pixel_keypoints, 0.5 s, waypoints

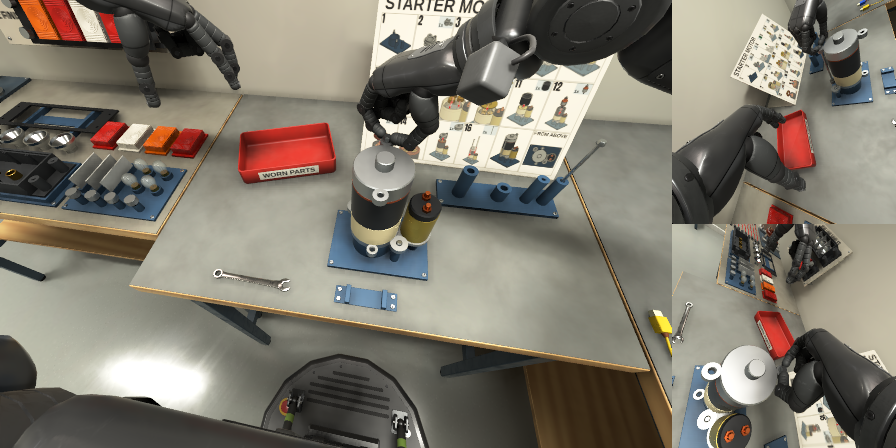R 69 -115 366, -7 48 88, -77 -58 26, 0, tips 16 34 106, 18 56 108, 6 43 65, -10 41 59, -21 40 53. L -198 -190 368, 3 54 84, -91 37 -20, 94, tips 15 8 124, 24 -101 125, 6 -102 125, -10 -41 66, -21 -39 59. Base. Camera 1265, -3 -54 -84

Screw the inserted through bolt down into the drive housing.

R573242488552381497547369500t502508496i502491495m500501498r500501498l500501498 L299130498t500500500i500501500m500500500r500500500l500500500 B500500500
